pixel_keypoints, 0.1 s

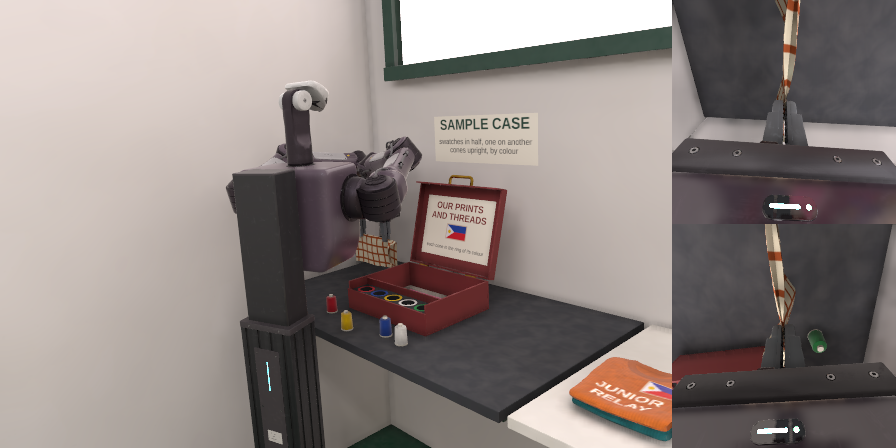R 183 52 2039, 10 97 22, 81 -20 55, 2. L 100 35 2152, 9 97 22, -81 20 -55, 3. Base. Camera 653, -8 -97 -21

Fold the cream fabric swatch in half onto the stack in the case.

R546460491547509494550508491 L521456492520503491528500494 B500500500
